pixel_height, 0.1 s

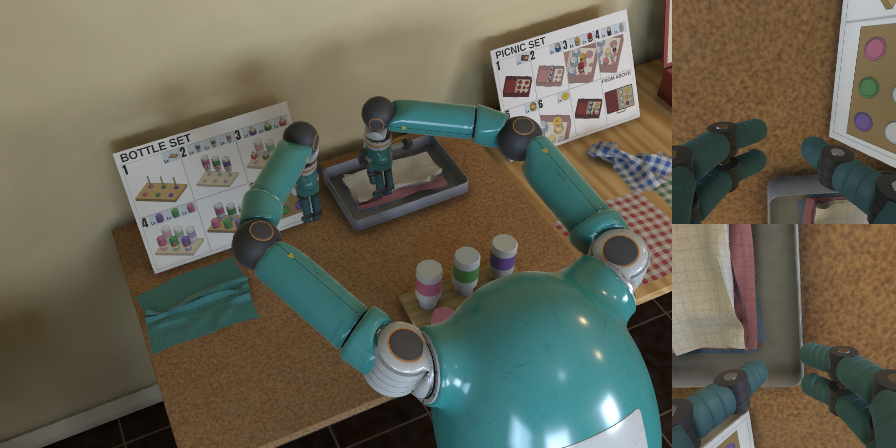R 24 1277 1316, -3 100 10, 37 10 -92, 21, tips 0 -20 145, 12 19 147, -12 19 147. L -141 1277 1245, -4 99 9, -36 -10 93, 22, tips 0 20 146, 12 -19 146, -12 -19 147. Base. Camera 1405, -4 73 68, 100 6 0

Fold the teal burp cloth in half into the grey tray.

R375184128500500500501t500500500i500500500m500500499 L305208127t500500500i500500500m500500500 B499526500
